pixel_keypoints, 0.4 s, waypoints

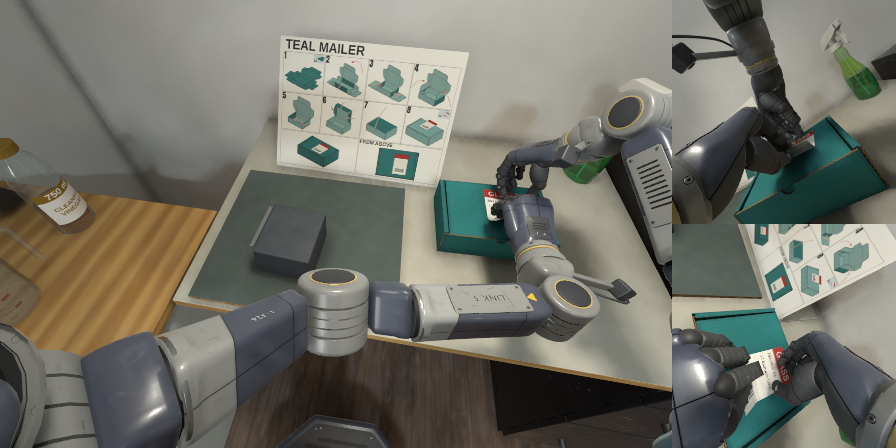R 365 -62 650, 7 70 71, -53 -58 62, 24, tips 15 28 124, 21 66 126, 4 67 125, -12 67 121, -27 69 109. L 347 -15 615, 11 -8 99, -12 99 9, 0, tips 14 -38 124, 21 -47 125, 4 -49 123, -12 -45 120, -27 -49 109. Base. Head 8 52. Camera 1474, 0 -61 -79

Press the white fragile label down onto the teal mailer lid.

R685388527675471521655453526t500500500i500500500m500500500l500500500 L712493499675494499677479499t502474489i498517492m501510494l500500500 B500500500 E500500
